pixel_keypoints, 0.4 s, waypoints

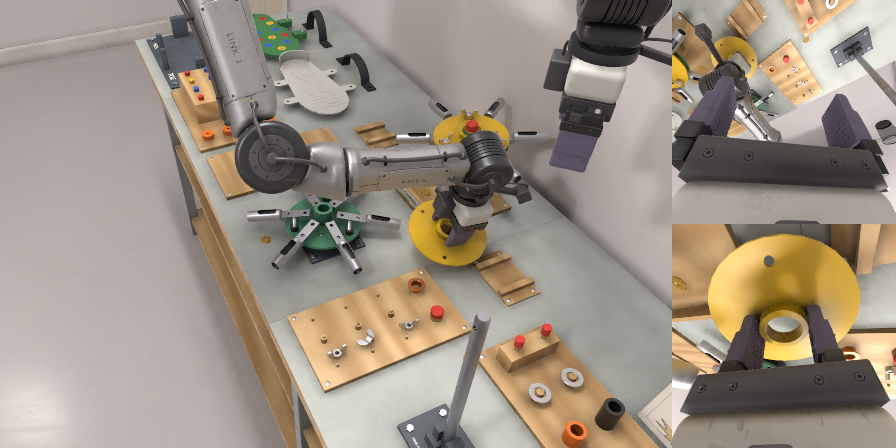R 203 5 1018, -14 57 81, 30 80 -51, 48. L 280 -106 675, -1 73 68, -37 63 -68, 94. Base. Camera 756, 0 -73 -68

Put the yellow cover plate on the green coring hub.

R556403496550459493547496491 L768220500 B500500500
